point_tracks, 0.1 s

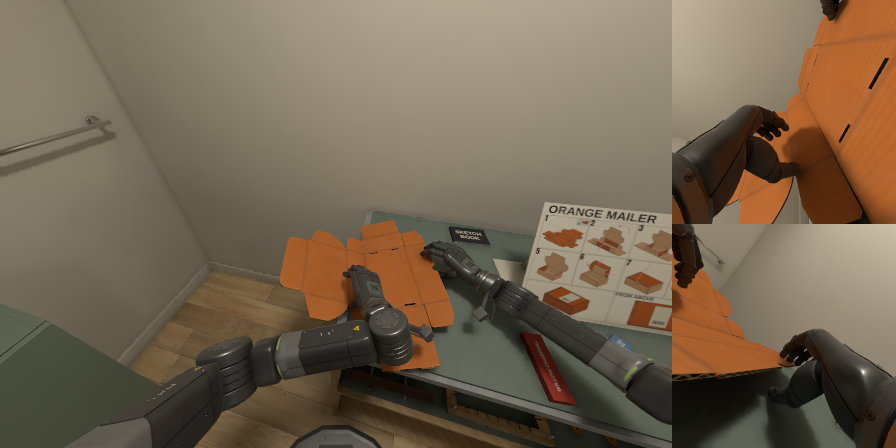R 291 121 701, -45 13 88, -41 -91 -7, 51, tips 15 14 124, 21 79 126, 4 79 125, -12 80 122, -28 81 109. L 55 183 612, -37 37 85, -16 88 -46, 55, tips 15 -14 125, 23 -84 127, 4 -83 127, -13 -83 123, -29 -82 111. Base. Head 0 38. Camera 1397, 0 -76 -65
0: (464.9, 262.4, 0.595)
1: (432.3, 271.6, 0.704)
2: (423.8, 251.4, 0.699)
3: (0.015, 0.014, 0.124)
4: (0.021, 0.079, 0.126)
5: (0.004, 0.079, 0.125)
6: (-0.012, 0.080, 0.122)
7: (-0.028, 0.081, 0.109)
10: (378.9, 283.5, 0.510)
11: (353.5, 304.1, 0.595)
12: (356.8, 276.5, 0.629)
13: (0.015, -0.014, 0.125)
14: (0.023, -0.084, 0.127)
15: (0.004, -0.083, 0.127)
16: (-0.013, -0.083, 0.123)
17: (-0.029, -0.082, 0.111)
base: (0.000, 0.000, 0.000)
head: (-0.002, 0.664)

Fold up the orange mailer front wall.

0: (460.2, 262.8, 0.596)
1: (428.4, 271.9, 0.704)
2: (419.8, 251.8, 0.699)
4: (0.021, 0.080, 0.126)
5: (0.004, 0.080, 0.126)
10: (385.7, 280.8, 0.504)
11: (359.1, 305.9, 0.584)
12: (362.6, 271.7, 0.627)
13: (0.014, -0.003, 0.124)
14: (0.022, -0.090, 0.126)
15: (0.004, -0.090, 0.125)
16: (-0.013, -0.090, 0.122)
17: (-0.027, -0.090, 0.109)
head: (-0.003, 0.663)
